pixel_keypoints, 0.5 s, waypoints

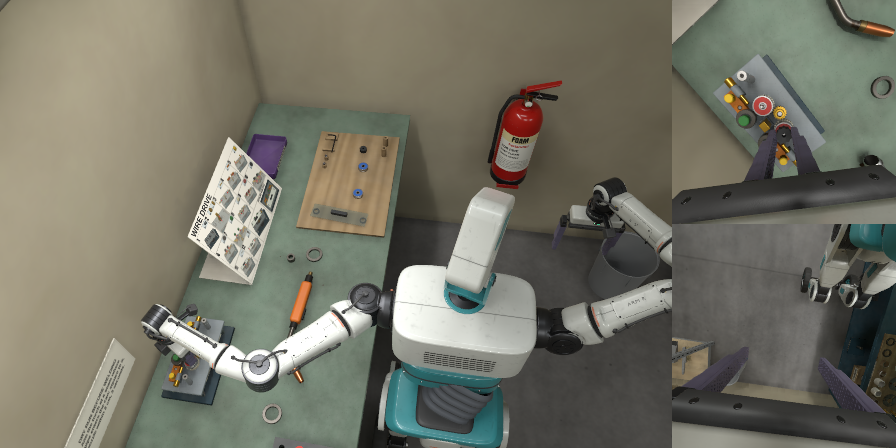R 711 67 1581, 7 57 82, -98 -11 16, 128. L -431 388 1577, 8 57 82, 77 49 -41, 27. Base. Camera 1600, -7 -57 -82

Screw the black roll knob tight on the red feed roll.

L339673500351702503353692497 B500500500
